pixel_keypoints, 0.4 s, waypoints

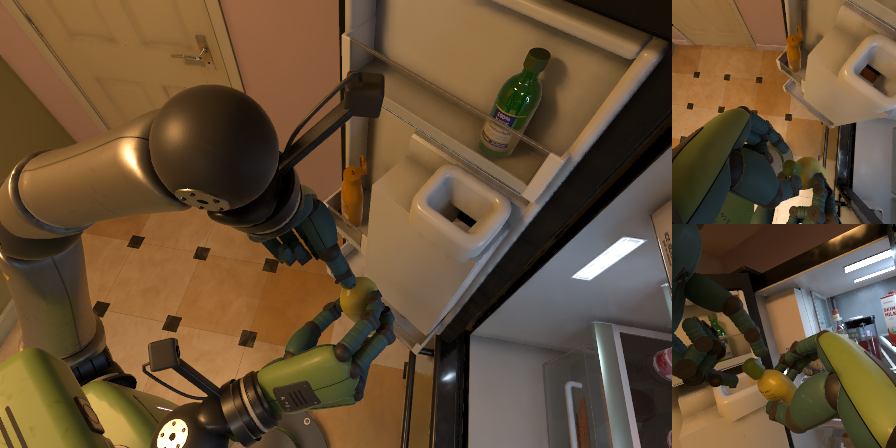R 27 93 434, 51 -54 67, 76 -8 -64, 29, tips 15 24 124, 23 69 125, 6 67 125, -10 43 56, -22 42 51. L 4 46 414, 47 73 49, 28 41 -87, 17, tips 15 -24 124, 15 -70 125, 6 -43 73, -10 -40 65, -22 -39 59. Camera 1901, -2 -52 -86

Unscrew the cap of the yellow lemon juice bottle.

R462747501510617490534620512t501520495i499489497m501492497r500499500l501499500 L434409478498560476493526486t500500500i500501500m500500500r500500501l500500499
